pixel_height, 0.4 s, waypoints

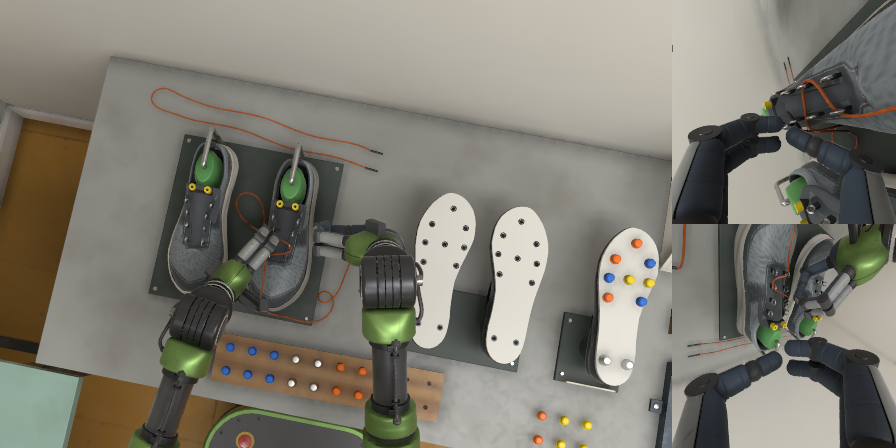R -33 1242 156, -64 68 35, -77 -59 -26, 2, tips 0 -10 129, 12 9 131, -12 9 131. L -139 1331 161, 54 38 75, -41 90 -16, 3, tips 0 11 129, 12 -9 131, -12 -10 130. Base. Camera 1452, -1 99 13, 100 1 0

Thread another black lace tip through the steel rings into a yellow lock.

R326229210500500500499t500501499i500500500m500499499 L270233123538552559501t500500500i500500500m500500500 B500500500
